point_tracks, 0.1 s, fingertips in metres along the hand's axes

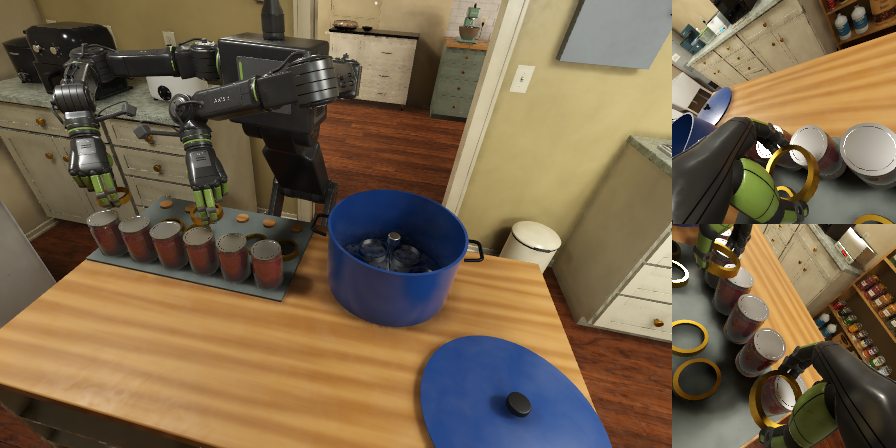R -544 -72 801, -5 79 61, 43 57 -70, 64, tips 15 6 124, 24 85 125, 6 85 125, -10 41 57, -22 41 52. L -301 -33 766, -4 80 60, -43 -55 71, 64, tips 15 -8 125, 23 -88 126, 6 -87 125, -10 -40 58, -21 -39 53. Base. Camera 596, 5 -80 -60
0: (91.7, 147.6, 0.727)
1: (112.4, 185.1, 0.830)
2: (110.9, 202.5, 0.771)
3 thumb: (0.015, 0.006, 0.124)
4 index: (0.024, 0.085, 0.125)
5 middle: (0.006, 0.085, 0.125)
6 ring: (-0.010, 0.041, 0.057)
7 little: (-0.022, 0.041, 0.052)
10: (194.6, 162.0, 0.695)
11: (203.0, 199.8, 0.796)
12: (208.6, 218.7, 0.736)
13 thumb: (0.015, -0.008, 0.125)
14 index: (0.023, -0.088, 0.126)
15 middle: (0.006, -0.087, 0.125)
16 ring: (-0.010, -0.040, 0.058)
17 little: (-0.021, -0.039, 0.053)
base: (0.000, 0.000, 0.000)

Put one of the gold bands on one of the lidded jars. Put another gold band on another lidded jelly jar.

0: (77.5, 155.9, 0.698)
1: (100.4, 195.3, 0.795)
2: (98.4, 210.9, 0.746)
3 thumb: (0.017, 0.032, 0.122)
4 index: (0.023, 0.071, 0.124)
5 middle: (0.006, 0.072, 0.123)
7 little: (-0.021, 0.041, 0.052)
10: (184.7, 171.2, 0.665)
11: (195.1, 211.1, 0.761)
12: (199.3, 228.0, 0.712)
13 thumb: (0.016, -0.031, 0.122)
14 index: (0.023, -0.078, 0.126)
15 middle: (0.006, -0.072, 0.123)
17 little: (-0.021, -0.040, 0.052)
